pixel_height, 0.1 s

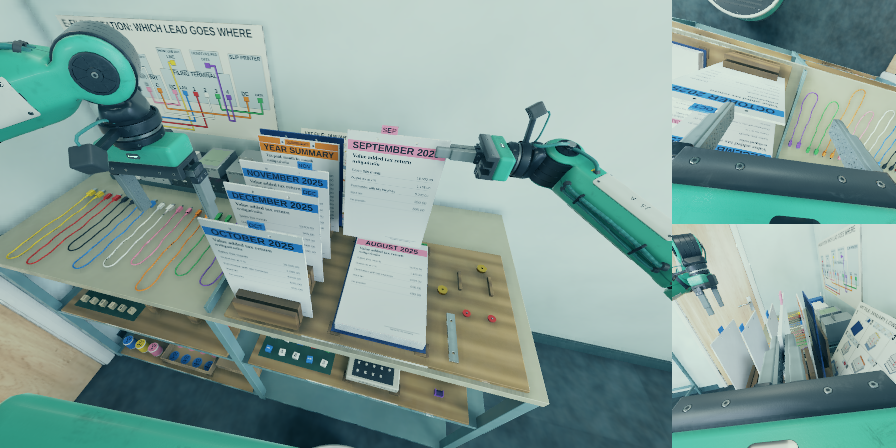R 215 295 510, -97 0 24, 24 8 97, 4. L -260 299 344, 0 100 0, -99 0 16, 110. Base. Camera 679, 0 70 71, 100 0 0

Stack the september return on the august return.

R445148379483501505497 L176205379500500500500 B500500500
